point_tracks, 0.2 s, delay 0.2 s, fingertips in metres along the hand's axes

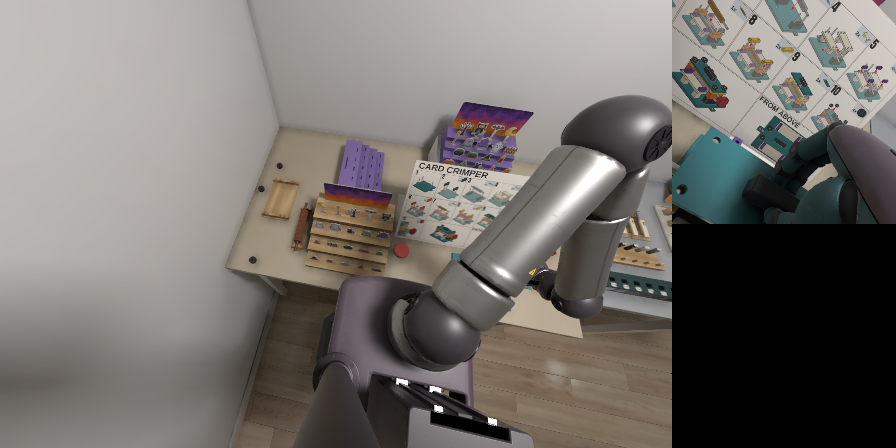R 502 139 750, 1 43 90, 21 -89 42, 13, tips 15 33 124, 24 60 125, 6 60 125, -10 43 56, -22 42 51. Base. Camera 881, 0 -43 -90
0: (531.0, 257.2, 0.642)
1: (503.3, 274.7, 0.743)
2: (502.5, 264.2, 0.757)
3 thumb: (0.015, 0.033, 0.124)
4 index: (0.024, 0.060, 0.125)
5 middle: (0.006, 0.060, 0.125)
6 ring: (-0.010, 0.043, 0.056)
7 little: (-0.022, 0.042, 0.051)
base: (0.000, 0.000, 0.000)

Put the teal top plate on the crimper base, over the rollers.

0: (528.3, 258.2, 0.650)
1: (501.1, 273.1, 0.755)
2: (500.7, 266.8, 0.763)
3 thumb: (0.017, 0.054, 0.116)
4 index: (0.021, 0.049, 0.121)
5 middle: (0.006, 0.050, 0.120)
6 ring: (-0.010, 0.044, 0.055)
7 little: (-0.021, 0.041, 0.051)
